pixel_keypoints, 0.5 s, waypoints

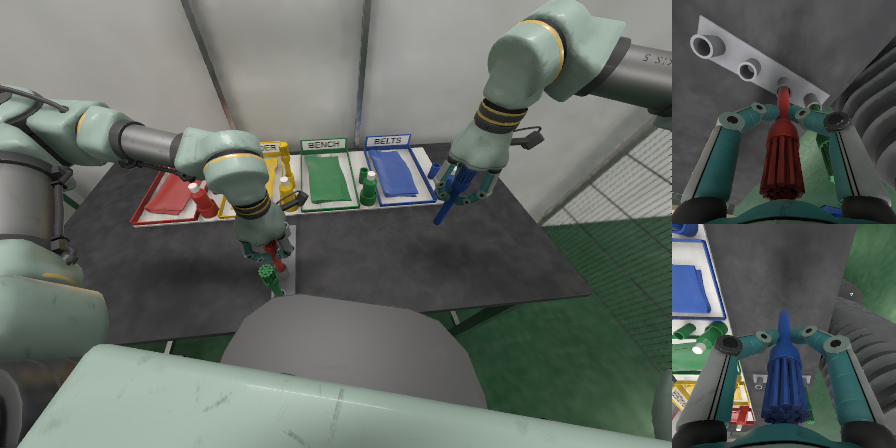R 239 -61 457, 0 61 79, -39 73 -56, 12, tips 0 -15 146, 14 7 146, -10 6 146. L -139 62 498, 0 61 79, 91 32 -25, 12, tips 0 13 146, 13 -8 146, -13 -7 146. Base. Head 8 52. Camera 1384, 0 -61 -79

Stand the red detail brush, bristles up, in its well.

R645375500616450493614459507t501513493i485491491m513492492 L413467436435528451427523446t500488494i485508491m515508491 B500500500
